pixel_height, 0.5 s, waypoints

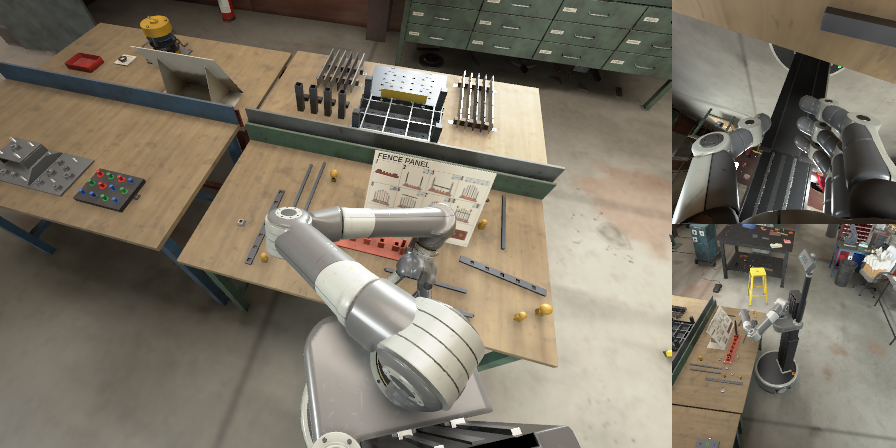R 189 894 272, -30 77 -56, 95 25 -16, 35, tips 0 -30 176, 30 28 178, 0 28 178, -30 28 178. Base. Head -10 58. Camera 1052, 0 85 53, 100 0 0

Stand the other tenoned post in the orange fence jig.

R413303133508556468501t500500500i500500500m500500500r500500500 B500500500
